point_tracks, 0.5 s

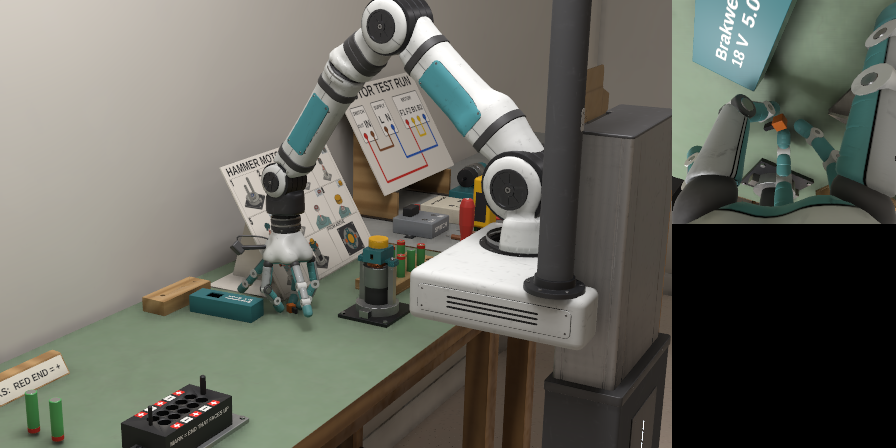R -94 158 2092, 3 98 21, 78 -15 60, 27, tips 0 -22 147, 113 -37 129, 13 18 146, -13 17 146, -112 -36 129. Base. Camera 1594, 0 -96 -27
0: (285.8, 243.7, 2.067)
1: (278.5, 304.5, 2.078)
2: (297.7, 299.8, 2.106)
3: (0.000, -0.022, 0.147)
4: (0.113, -0.037, 0.129)
5: (0.013, 0.018, 0.146)
6: (-0.013, 0.017, 0.146)
7: (-0.112, -0.036, 0.129)
base: (0.000, 0.000, 0.000)

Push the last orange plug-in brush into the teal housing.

0: (286.1, 243.7, 2.066)
1: (282.3, 303.6, 2.083)
2: (294.4, 300.6, 2.101)
3: (0.000, -0.012, 0.147)
4: (0.113, -0.037, 0.128)
5: (0.007, 0.010, 0.147)
6: (-0.008, 0.010, 0.147)
7: (-0.113, -0.036, 0.129)
